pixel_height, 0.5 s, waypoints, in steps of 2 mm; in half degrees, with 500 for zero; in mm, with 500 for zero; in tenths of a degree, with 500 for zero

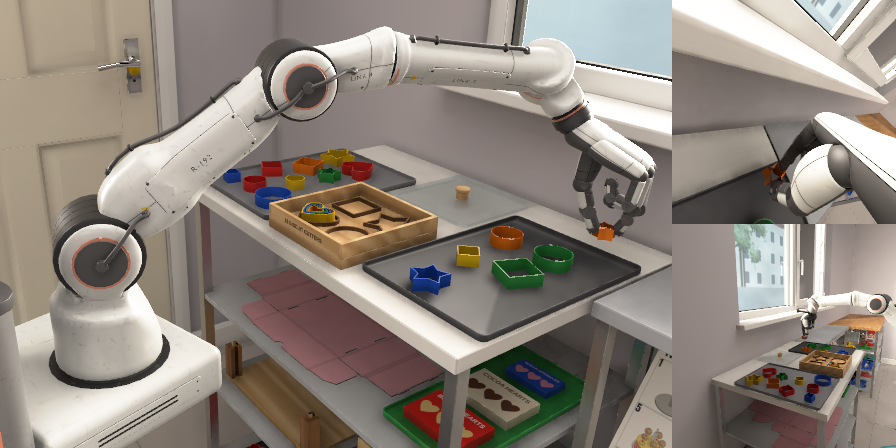R 478 462 1117, 3 100 -1, 97 -3 -24, 7, tips 21 45 176, 22 86 178, 9 62 97, -14 58 86, -31 57 78. Base. Camera 1391, 1 39 92, 100 -3 0

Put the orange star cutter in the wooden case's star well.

R550211470500483500493t501506499i501495499m500500496r499502496l501501497 B500500500
